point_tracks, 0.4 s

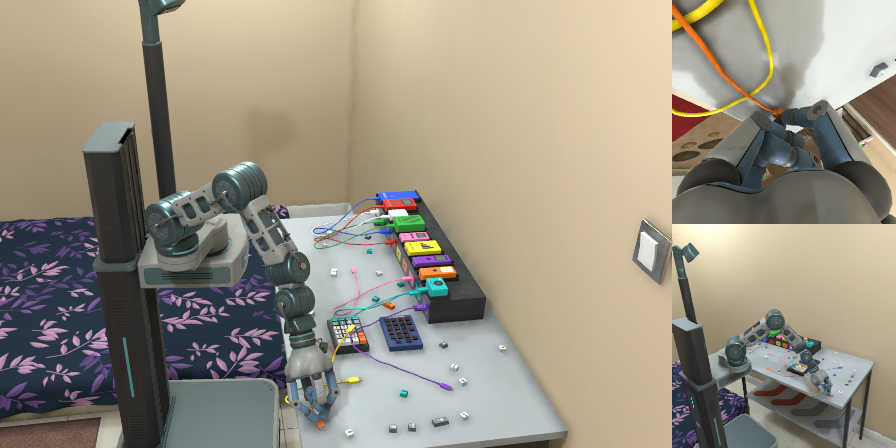R -39 431 1540, 21 98 -4, 36 -11 -93, 0, tips 0 21 128, 8 0 154, 0 -19 95, -9 0 154. Base. Camera 1115, 2 -89 -46
0: (306.6, 362.0, 1.544)
1: (316.2, 413.9, 1.549)
2: (319.2, 415.2, 1.530)
3: (0.000, 0.021, 0.128)
4: (0.008, 0.000, 0.154)
5: (0.000, -0.019, 0.095)
6: (-0.009, 0.000, 0.154)
base: (0.000, 0.000, 0.000)

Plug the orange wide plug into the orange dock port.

0: (306.9, 356.2, 1.538)
1: (316.5, 408.3, 1.543)
2: (319.5, 409.6, 1.524)
3: (0.000, 0.027, 0.122)
4: (-0.009, 0.000, 0.142)
5: (0.000, -0.023, 0.098)
6: (0.008, 0.000, 0.142)
